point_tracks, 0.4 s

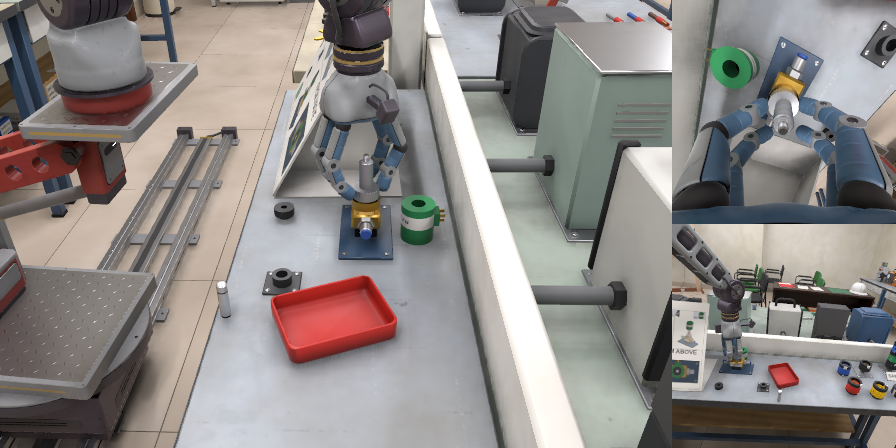R 31 -60 807, 3 84 54, -91 24 -33, 30, tips 19 -23 147, 18 23 147, -18 22 146, -18 -22 147. Base. Camera 463, -2 -84 -54
0: (357.9, 90.4, 0.743)
1: (375.6, 173.7, 0.815)
2: (341.2, 181.8, 0.799)
3: (0.019, -0.023, 0.147)
4: (0.018, 0.023, 0.147)
5: (-0.018, 0.022, 0.146)
6: (-0.018, -0.022, 0.147)
base: (0.000, 0.000, 0.000)

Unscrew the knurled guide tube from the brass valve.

0: (353.6, 92.1, 0.739)
1: (363.6, 175.4, 0.813)
2: (345.8, 183.9, 0.795)
3: (0.019, -0.006, 0.141)
4: (0.018, -0.002, 0.138)
5: (-0.018, 0.000, 0.138)
6: (-0.018, 0.001, 0.138)
